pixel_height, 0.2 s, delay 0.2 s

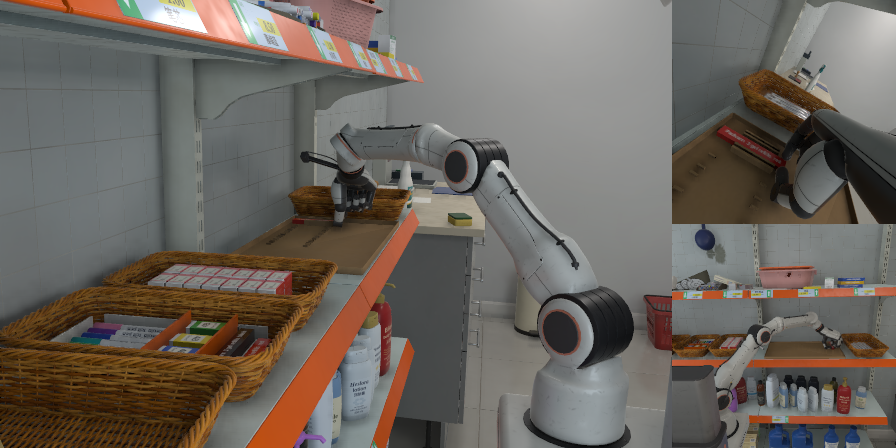R 17 349 1780, -11 98 17, 21 -14 97, 4, tips 25 48 155, 26 84 157, 9 63 93, -14 59 83, -30 58 75. Base. Camera 357, 0 19 98, 100 -1 0

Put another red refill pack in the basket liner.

R344224006500500500498t500501500i500499500m500500500r500501500l501500500 B500500500
